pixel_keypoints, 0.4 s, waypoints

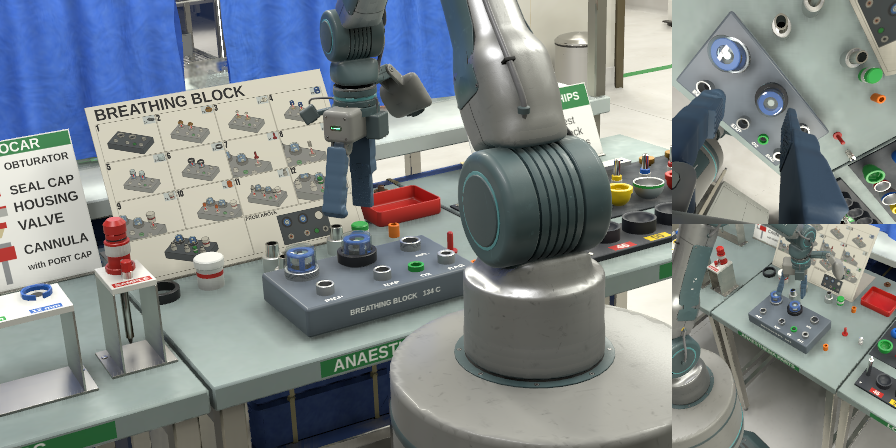R 37 -37 1673, 6 94 33, 50 -32 80, 68. Base. Camera 673, -6 -94 -34

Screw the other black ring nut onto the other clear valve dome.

R488339499502467496484444501 B500500500
